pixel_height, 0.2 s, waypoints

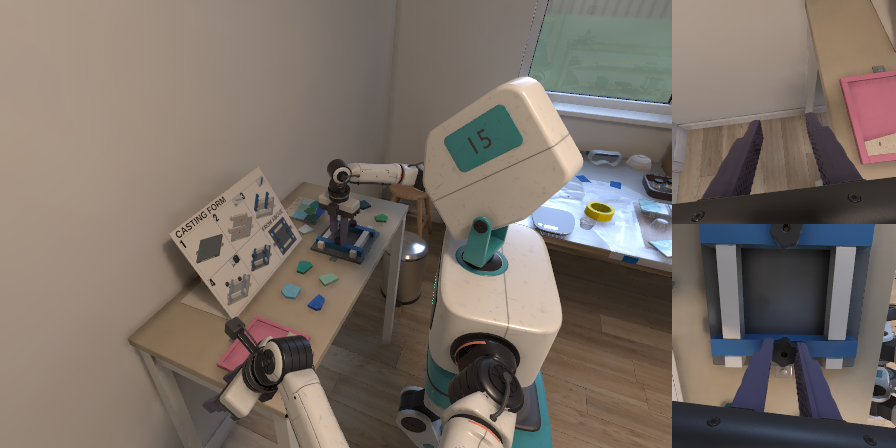R 8 791 1053, 0 100 1, 84 0 -54, 24. L -224 687 426, -58 77 27, 41 0 91, 50. Base. Camera 844, 0 57 82, 100 0 0

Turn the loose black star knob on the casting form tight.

R338238054500533500513 L220392158500500500500 B500500500
